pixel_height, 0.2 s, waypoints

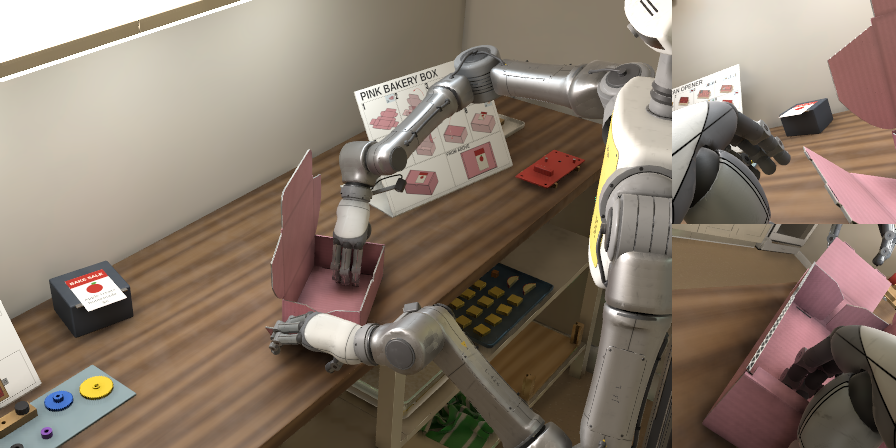R 58 1046 1543, -1 100 -2, -23 -2 -97, 50, tips 13 16 134, 25 82 135, 6 83 135, -11 85 131. L -31 969 1190, -35 83 44, 87 46 -17, 79, tips 11 -3 134, 25 -98 136, 7 -99 135, -11 -99 132. Base. Camera 1063, 1 52 86, 100 -2 0

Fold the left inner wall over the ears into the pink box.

R354275005504500499503t500501500i499505501m500505501r500500500 L308358072507487507499t500499501i500500500m500501500r500500500 B500500500
